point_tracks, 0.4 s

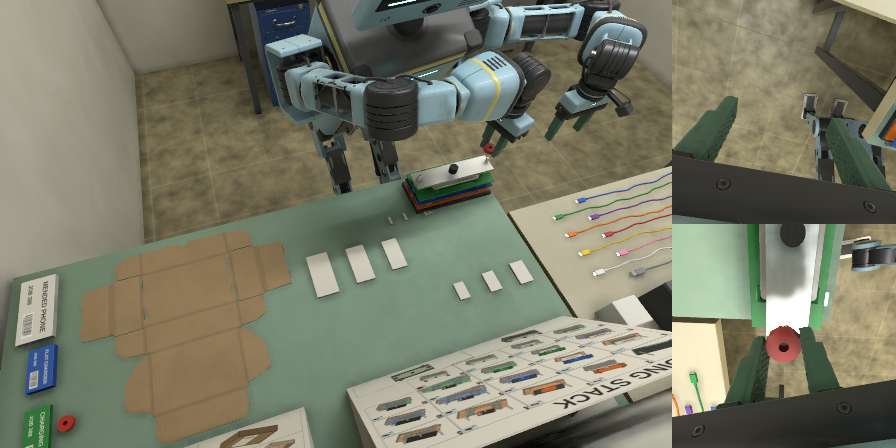R 386 -191 962, 0 53 85, -54 -71 44, 29. L 595 -243 1006, 0 53 85, -93 31 -19, 80. Base. Camera 867, 0 -52 -85
0: (508.1, 108.7, 0.861)
1: (496.9, 152.4, 0.952)
2: (482.8, 140.2, 0.973)
10: (588.9, 92.0, 0.904)
11: (547.4, 134.7, 0.996)
12: (578.8, 124.5, 1.016)
base: (0.000, 0.000, 0.000)

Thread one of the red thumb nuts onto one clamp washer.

0: (507.7, 108.6, 0.860)
1: (495.4, 151.3, 0.953)
2: (483.7, 141.1, 0.971)
10: (588.7, 91.9, 0.903)
11: (547.2, 134.6, 0.996)
12: (578.7, 124.4, 1.015)
base: (-0.003, 0.017, 0.005)
